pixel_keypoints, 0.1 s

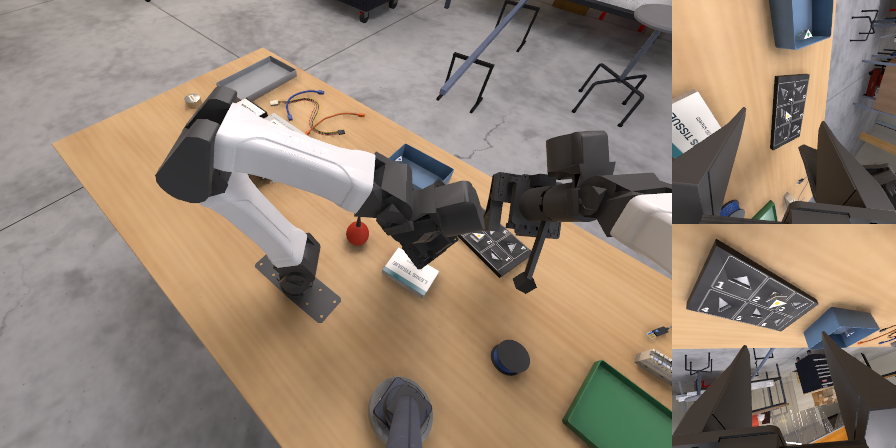R 323 12 628, -6 0 100, -99 -13 -6, 75. L 172 -31 625, 51 2 86, 67 -63 -39, 75. Camera 634, 0 -57 -82

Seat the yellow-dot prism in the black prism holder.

done
